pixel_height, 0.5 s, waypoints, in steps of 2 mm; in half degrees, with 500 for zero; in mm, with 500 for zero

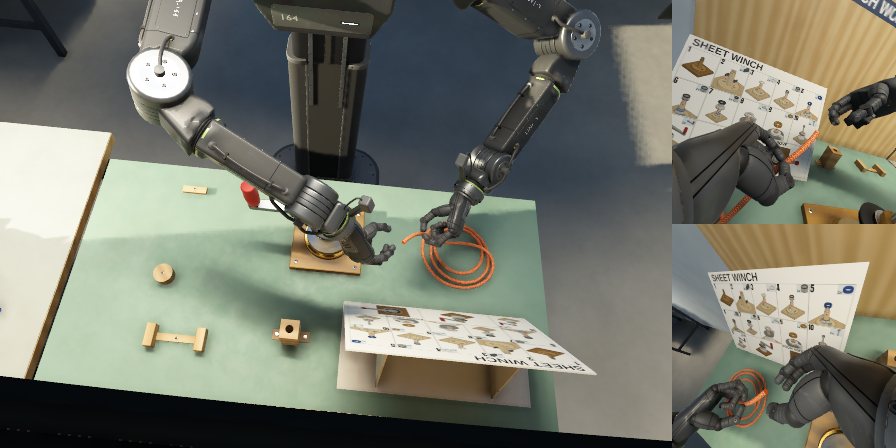R 130 795 329, 70 54 46, 11 56 -82, 23, tips 13 22 105, 20 57 106, 6 57 105, -8 34 55, -18 33 50. L 211 869 378, -87 47 -16, -18 0 98, 0, tips 15 -38 90, 15 -53 91, 6 -37 56, -9 -35 49, -18 -34 45. Camera 1819, 4 91 41, 100 -4 0

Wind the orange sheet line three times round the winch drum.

R392242504510494498500t500501500m500500500r500500500l500500500 L418231475500500500501t501498499i500501499m500500500r500500500l500500500
